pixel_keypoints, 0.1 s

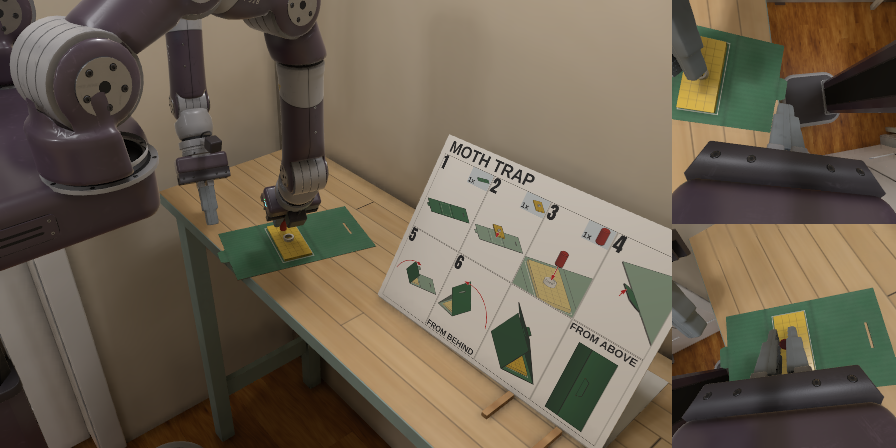R -104 -13 1172, -24 31 92, 93 -20 31, 13. L -239 -10 1167, 18 98 6, -93 19 -32, 0. Base. Camera 695, -1 -83 -55

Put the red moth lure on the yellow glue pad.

R458459503440493503455489502 L364399500 B500500500
